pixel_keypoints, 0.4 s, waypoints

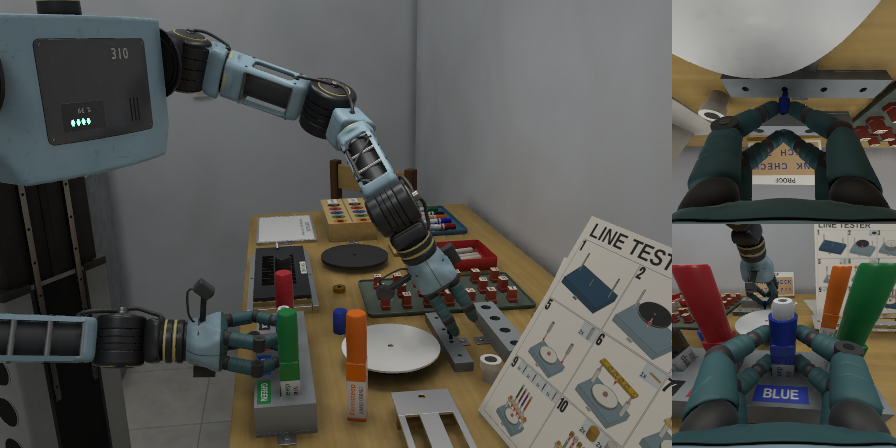R -76 168 854, 98 4 19, 17 28 -94, 19, tips 19 -18 130, 19 17 131, -19 16 130, -19 -18 130. L 202 154 967, 53 80 29, -10 -28 95, 6, tips 18 10 130, 19 -11 130, -19 -6 129, -19 5 129. Base. Camera 487, -2 -96 -29

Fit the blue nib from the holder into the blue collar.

R360673500446668492447679508t499538477i501449452m501451445r500551443 L559491467598583455599591459t500492497i500513495m500507496r500493496 B500500500
